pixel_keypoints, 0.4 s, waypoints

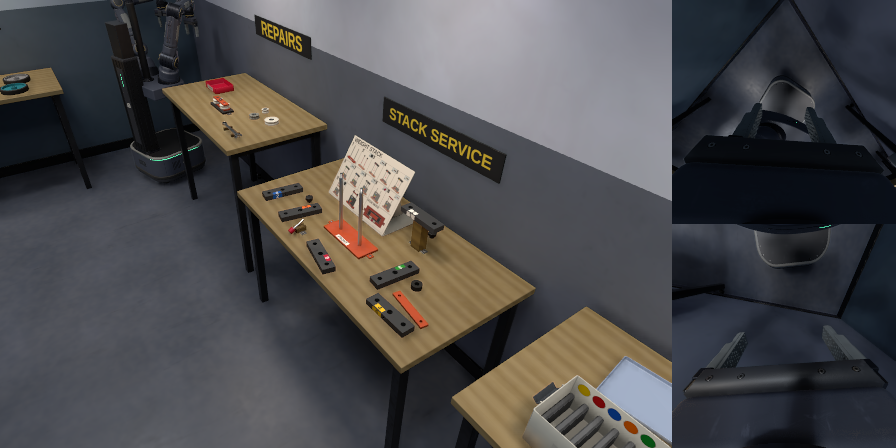R -1087 -1440 3509, 0 82 58, -76 -38 53, 110. L -1345 -1564 3651, 0 82 58, 98 12 -18, 62. Base. Camera 1897, 0 -81 -58

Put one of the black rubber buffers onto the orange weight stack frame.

R356210515364237515354233515 L329198515336222515328221515 B500500500
